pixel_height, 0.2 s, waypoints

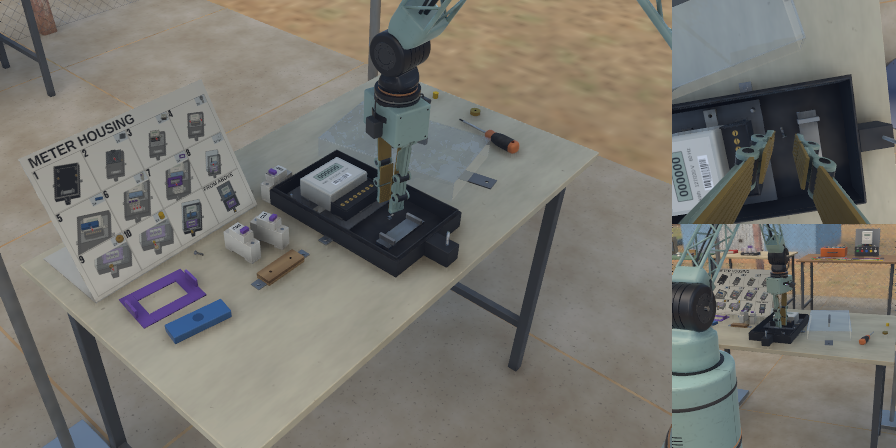R 120 897 1223, 0 100 0, 50 0 -86, 32. Camera 966, 0 62 78, 100 0 0

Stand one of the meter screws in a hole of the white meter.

R390196069499467500500
